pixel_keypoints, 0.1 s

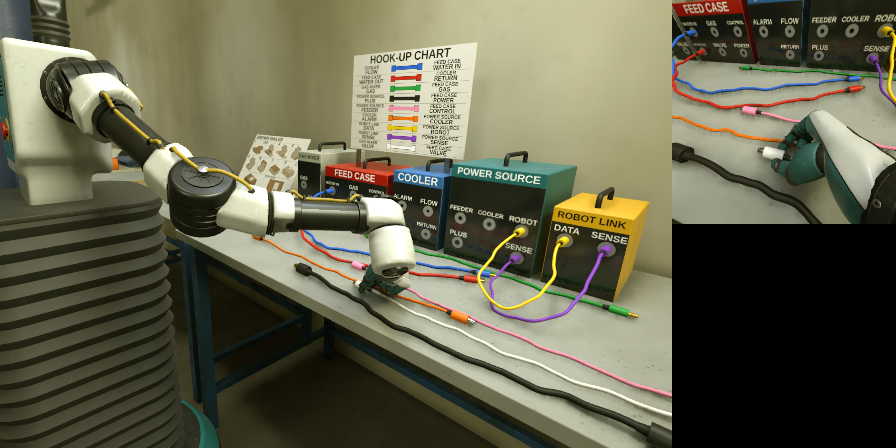R 70 138 840, -46 62 64, 71 -17 68, 3, tips 17 33 124, 16 59 125, 7 44 66, -10 40 58, -21 39 53. Base. Camera 377, 3 -96 -28

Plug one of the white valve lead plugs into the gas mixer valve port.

R565531494529576497534574492t502529488i505472487m500500497r500501498l500501499 B500500500
